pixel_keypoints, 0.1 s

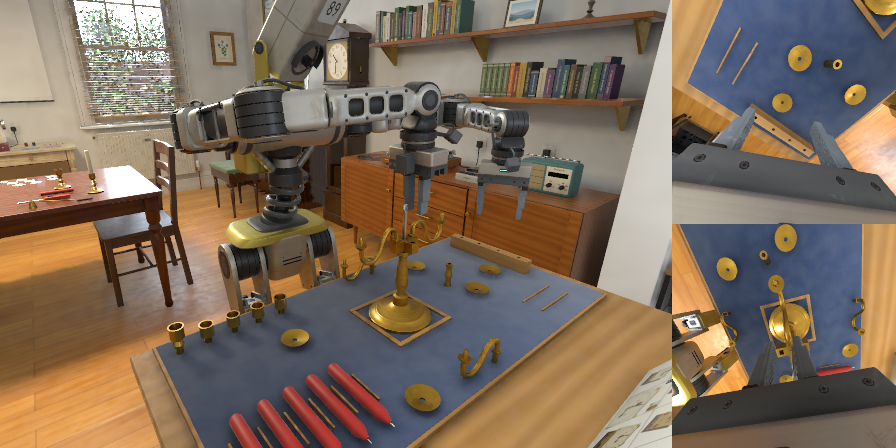R 163 -36 787, 5 93 38, 59 28 -76, 25. L 397 -30 941, 1 94 35, -89 -15 43, 77. Base. Camera 1316, -1 -94 -35

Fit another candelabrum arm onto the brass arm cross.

R567378545558459542574467543 L667407500 B500500500
